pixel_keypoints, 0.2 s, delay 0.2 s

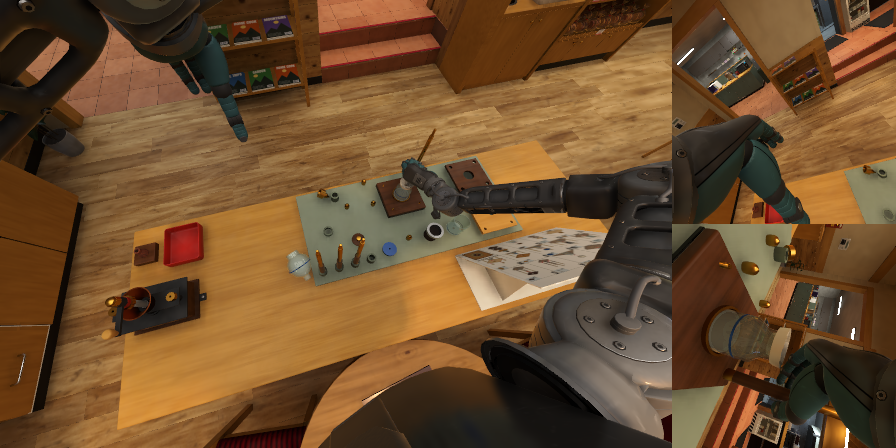R 290 -208 808, 33 -62 71, -93 -33 14, 24, tips 15 27 124, 23 66 125, 6 65 125, -10 40 66. L -158 -169 320, 0 39 92, 52 79 -33, 96, tips 15 12 123, 21 -106 124, 4 -106 125, -13 -107 122. Head -31 67. Camera 792, 0 -39 -92

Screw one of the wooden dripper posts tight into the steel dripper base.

R576437500584414501574411499t500504501i500496501m500495500r500500500
